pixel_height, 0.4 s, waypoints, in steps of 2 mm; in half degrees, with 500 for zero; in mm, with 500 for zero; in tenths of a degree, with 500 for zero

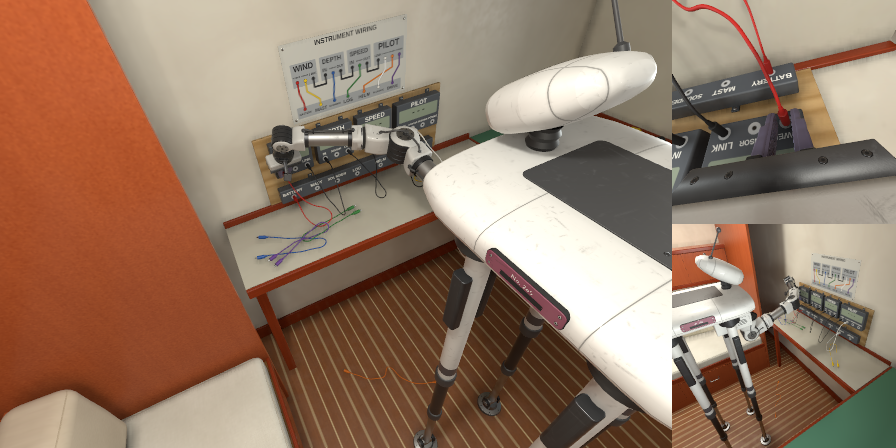R -264 711 1047, -21 87 45, -91 1 -42, 20. Base. Camera 1705, -7 68 73, 99 11 0

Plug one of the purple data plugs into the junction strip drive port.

R283172500500499500505 B500500500
